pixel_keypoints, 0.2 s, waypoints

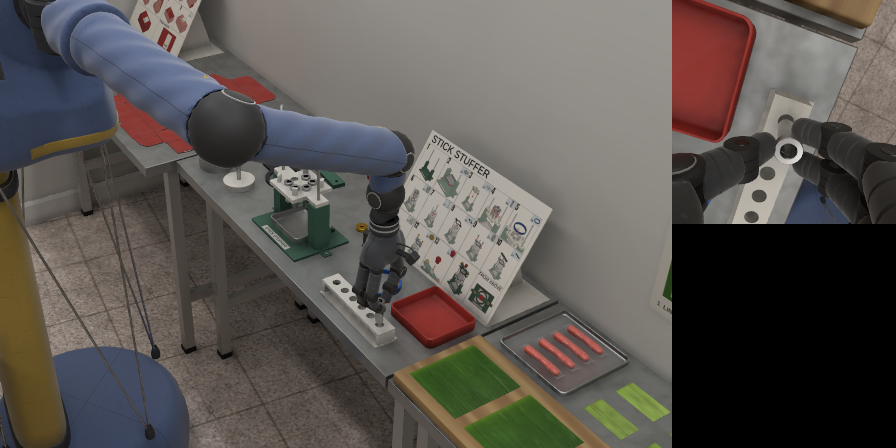R 95 159 1966, -1 83 56, -68 41 -61, 12, tips 0 -17 176, 15 15 178, -15 18 178. Base. Camera 1330, 1 -83 -56

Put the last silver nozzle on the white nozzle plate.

R540529502539595500534601504t500507497i500495498m500493498 B500500500
